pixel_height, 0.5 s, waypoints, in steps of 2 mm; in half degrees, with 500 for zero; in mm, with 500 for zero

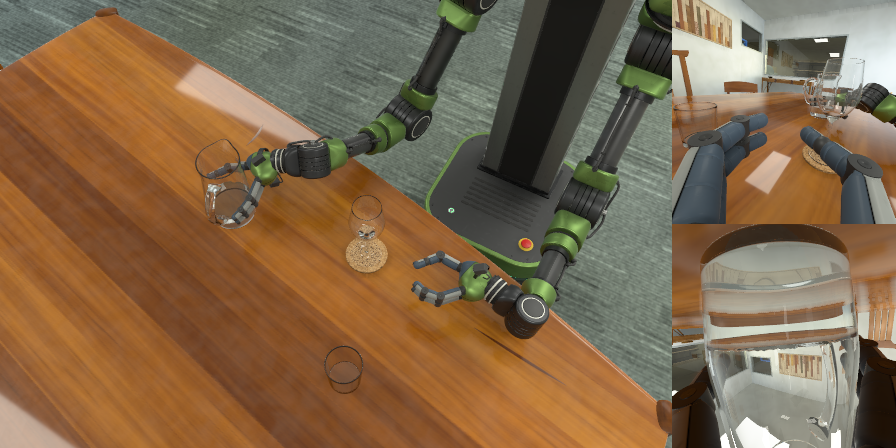R -316 1264 848, -82 26 -51, 53 0 -85, 126, tips 0 -73 146, 12 73 146, -12 75 146. L 134 1229 605, -99 -7 9, 9 0 100, 35, tips 0 27 145, 12 -26 147, -12 -26 146. Camera 2092, -3 86 52, 100 4 0

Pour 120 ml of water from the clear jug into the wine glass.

R224194414500500500491t500504499i500491501m500491501 L419275431500500500501i500500500m500500500
